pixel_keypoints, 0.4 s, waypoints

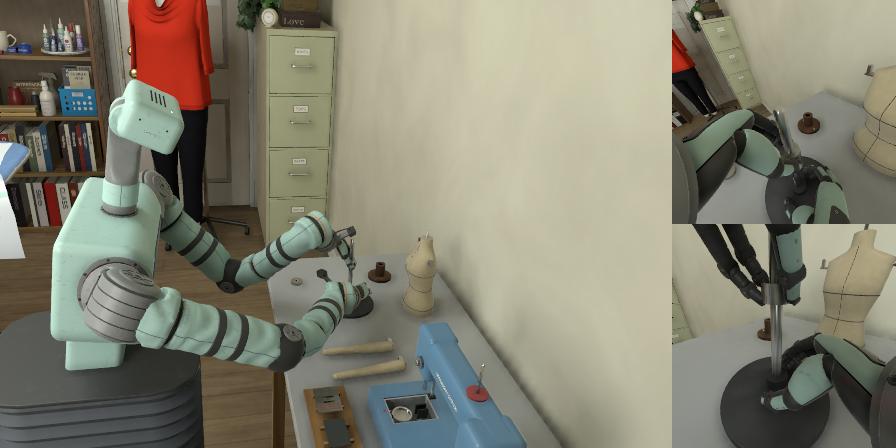R 36 196 1524, -30 33 90, 89 -26 39, 46, tips 13 10 105, 18 69 105, 4 69 105. L 39 101 1482, 50 77 40, 6 44 -90, 21, tips 13 -22 105, 18 -56 106, 4 -56 106. Base. Camera 860, 6 -90 -43

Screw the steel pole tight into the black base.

R527594502503613503522603501t495502499i500500500m499499500 L494497519513559506517553495t501484495i499508497m500505498 B500500500
